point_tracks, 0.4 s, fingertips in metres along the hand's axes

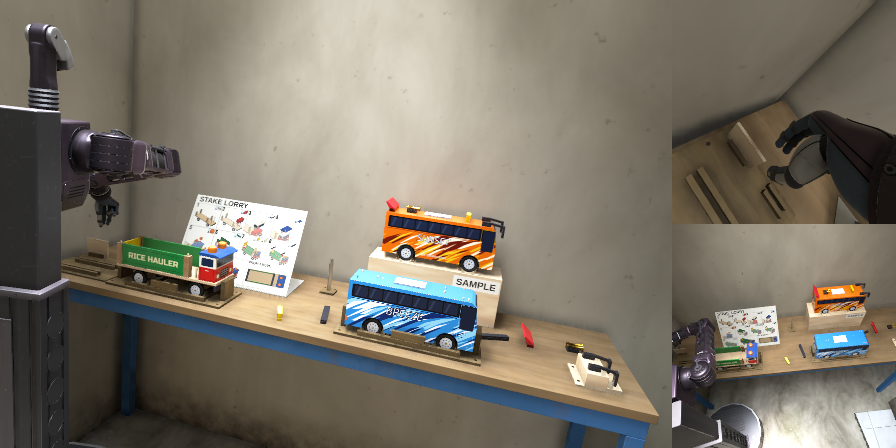R -816 -4 1727, -11 98 19, -2 -19 98, 24, tips 12 21 105, 20 58 105, 5 58 105, -9 34 55, -18 33 50. Base. Camera 1358, 11 -97 -20
0: (102.9, 187.9, 1.704)
1: (99.5, 222.9, 1.705)
2: (105.1, 220.5, 1.749)
3 thumb: (0.012, 0.021, 0.105)
4 index: (0.020, 0.058, 0.105)
5 middle: (0.005, 0.058, 0.105)
6 ring: (-0.009, 0.034, 0.055)
7 little: (-0.018, 0.033, 0.050)
base: (0.000, 0.000, 0.000)

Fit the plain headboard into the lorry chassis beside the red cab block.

0: (97.4, 195.1, 1.746)
1: (92.6, 229.1, 1.748)
2: (101.6, 227.0, 1.790)
3 thumb: (0.013, 0.021, 0.105)
6 ring: (-0.009, 0.034, 0.056)
